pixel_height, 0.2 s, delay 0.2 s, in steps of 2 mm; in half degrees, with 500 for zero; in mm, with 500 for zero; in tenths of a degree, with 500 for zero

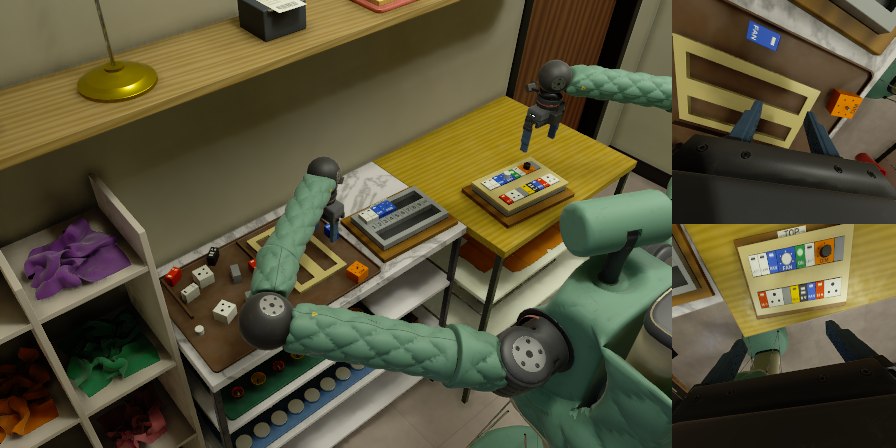R 594 1025 1516, 0 100 0, 81 0 58, 110. L -34 1183 1290, 0 100 -1, 74 0 -67, 59. Base. Camera 2130, 0 67 75, 100 0 0

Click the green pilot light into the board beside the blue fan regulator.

R537140553 L292251473500489500500 B500500500
